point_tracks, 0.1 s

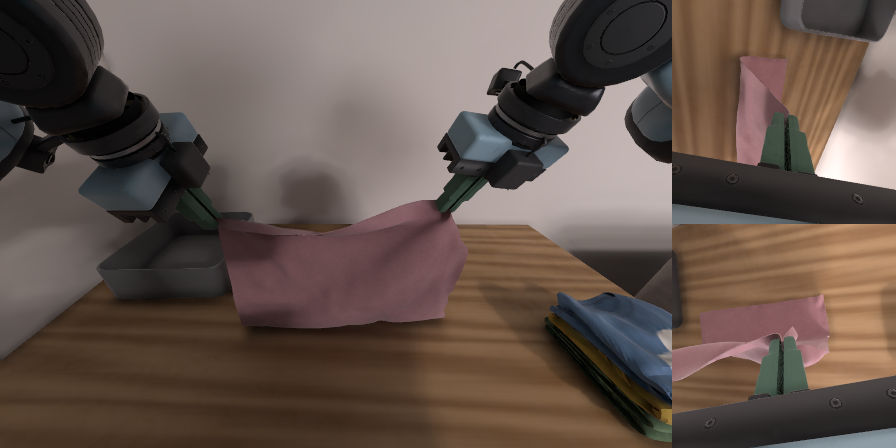R 166 -32 331, -18 55 81, 98 5 18, 3. L -176 -8 310, 8 54 84, 6 -84 53, 2. Base. Head 0 30. Camera 1181, 0 -87 -50
0: (514.7, 128.6, 0.233)
1: (440.3, 201.0, 0.329)
2: (453.9, 202.1, 0.333)
10: (135.2, 145.3, 0.209)
11: (210.3, 210.5, 0.316)
12: (204.5, 224.0, 0.304)
base: (0.000, 0.000, 0.000)
head: (0.000, 0.523)

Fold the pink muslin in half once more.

0: (522.2, 154.1, 0.228)
1: (445.8, 224.2, 0.319)
2: (459.4, 225.1, 0.323)
10: (131.8, 175.0, 0.205)
11: (208.9, 236.6, 0.307)
12: (202.5, 249.6, 0.295)
